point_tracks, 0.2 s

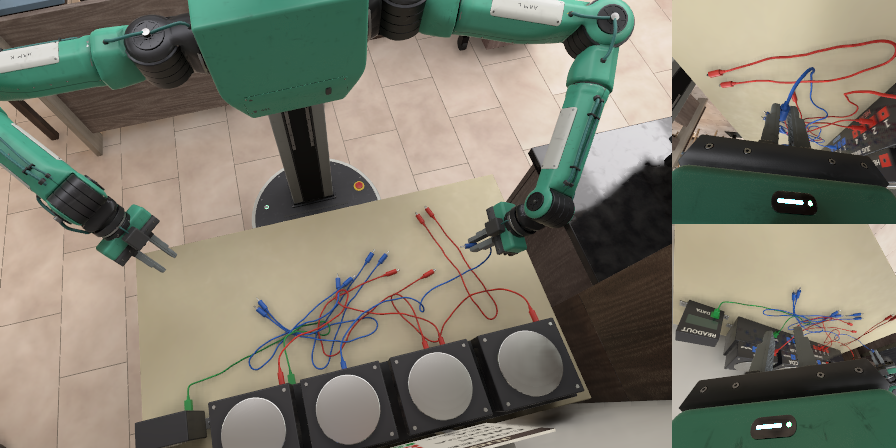R -361 76 901, 47 57 67, 51 -80 32, 26. L 336 49 1034, -46 39 80, 8 91 -40, 12. Base. Camera 1098, -4 -40 -91
0: (117.4, 226.6, 0.821)
1: (156.5, 268.1, 0.894)
2: (170.6, 249.9, 0.909)
10: (513.6, 223.7, 0.938)
11: (475.6, 249.3, 1.028)
12: (472.8, 237.1, 1.040)
base: (0.000, 0.000, 0.000)

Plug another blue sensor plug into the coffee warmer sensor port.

0: (117.3, 226.5, 0.820)
1: (156.4, 268.1, 0.893)
2: (170.5, 249.9, 0.908)
10: (513.9, 222.3, 0.929)
11: (478.2, 251.7, 1.015)
12: (474.4, 244.3, 1.023)
